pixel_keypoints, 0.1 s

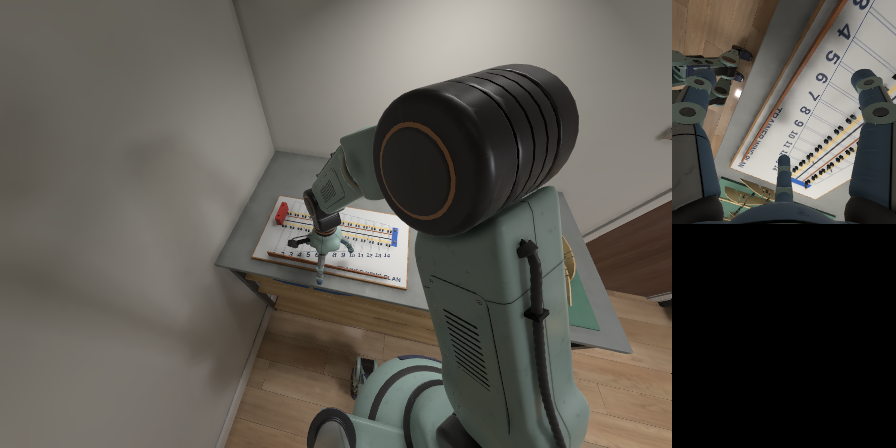R -30 101 696, -2 61 80, 21 -78 60, 142, tips 0 -82 147, 70 41 147, -70 41 147. Base. Camera 737, 0 -54 -84

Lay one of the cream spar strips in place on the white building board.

R499516496491580506504521488t500512500i490494500m510494500 B500500500
